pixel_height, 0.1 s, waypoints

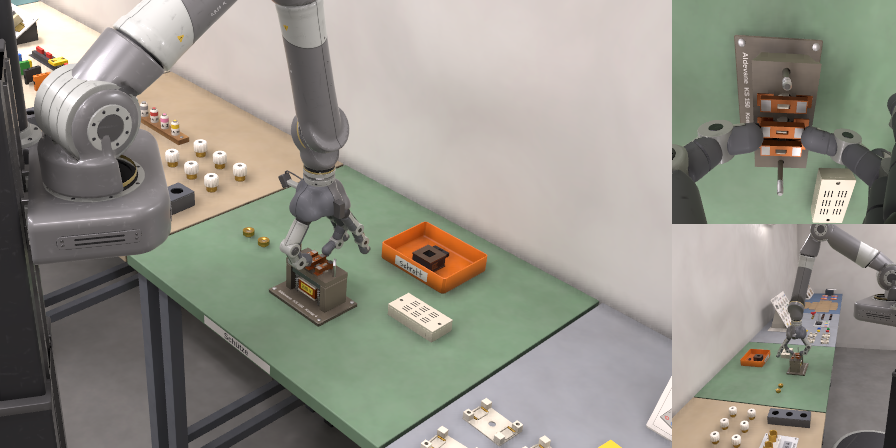R 7 1028 1560, 1 100 1, 73 -2 68, 31, tips 0 -30 158, 30 100 175, 0 25 160, -30 100 175. Base. Camera 1123, 2 52 85, 100 -4 0

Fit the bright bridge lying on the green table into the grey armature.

R317258092500500500485t500505498i500500500m500492497r500500500
